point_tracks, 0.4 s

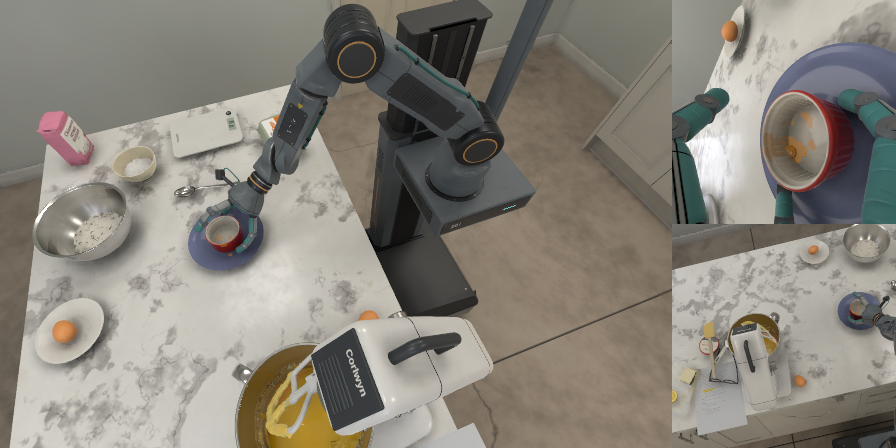R -296 19 892, -65 73 19, 44 17 88, 114, tips 0 -66 147, 56 33 147, -56 33 147. Camera 813, -3 -52 -85
0: (247.9, 195.4, 0.870)
1: (198.8, 226.2, 0.833)
2: (237.5, 234.2, 0.951)
3: (0.000, -0.066, 0.147)
4: (0.056, 0.033, 0.147)
5: (-0.056, 0.033, 0.147)

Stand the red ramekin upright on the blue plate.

0: (251.8, 190.4, 0.866)
1: (201.5, 221.0, 0.826)
2: (241.8, 230.1, 0.950)
3: (0.000, -0.069, 0.147)
4: (0.059, 0.034, 0.147)
5: (-0.060, 0.035, 0.147)
